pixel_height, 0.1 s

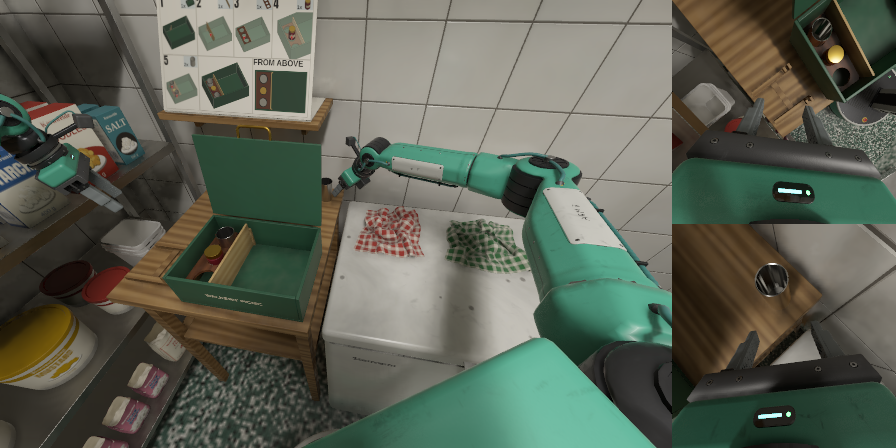R 29 504 719, -40 83 40, 71 0 71, 75. L -509 350 457, 28 94 19, 56 0 -83, 56. Base. Head -20 43. Camera 592, 0 69 73, 100 0 0

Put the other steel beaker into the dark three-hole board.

R339187086499498498500 L113198241 B500500500
